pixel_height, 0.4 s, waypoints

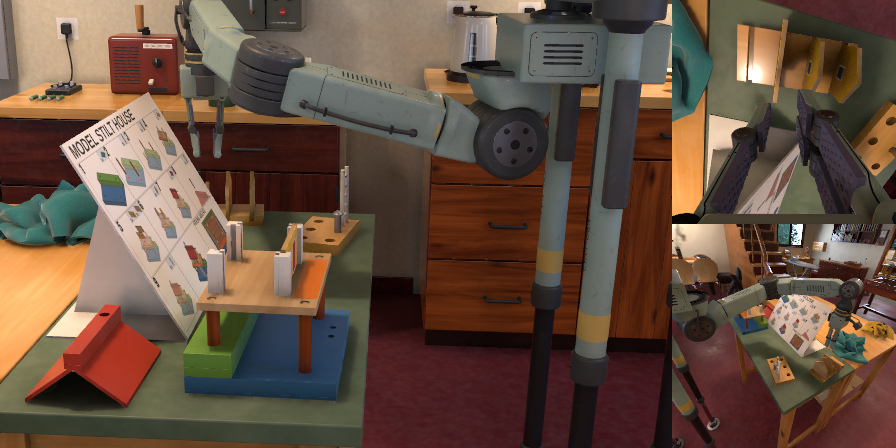R -234 360 1612, 1 100 -1, 98 -1 18, 24. Base. Camera 510, 0 30 95, 100 -1 0

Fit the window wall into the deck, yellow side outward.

R202156124500517501500 B500500500
